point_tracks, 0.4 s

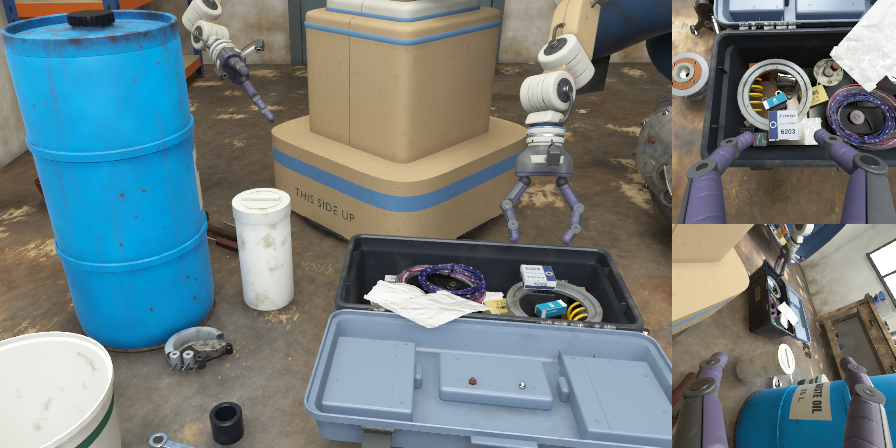R -165 -271 1237, 53 67 -52, -25 -46 -85, 126, tips 0 -74 146, 0 74 147. L 343 18 989, -4 100 3, -99 -4 11, 69, tips 0 43 146, 0 -42 147. Camera 684, -2 -88 -47
0: (231.2, 63.1, 1.300)
1: (268.3, 115.0, 1.299)
2: (242.8, 69.5, 1.175)
3: (0.000, -0.074, 0.146)
4: (0.000, 0.074, 0.147)
10: (543.1, 161.6, 0.985)
11: (512.4, 232.4, 0.994)
12: (567.1, 234.6, 0.984)
13: (0.000, 0.043, 0.146)
14: (0.000, -0.042, 0.147)

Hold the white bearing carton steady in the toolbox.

10: (540.0, 182.8, 1.003)
11: (511.7, 252.2, 1.011)
12: (561.7, 254.4, 1.002)
13: (0.000, 0.040, 0.146)
14: (0.000, -0.040, 0.147)
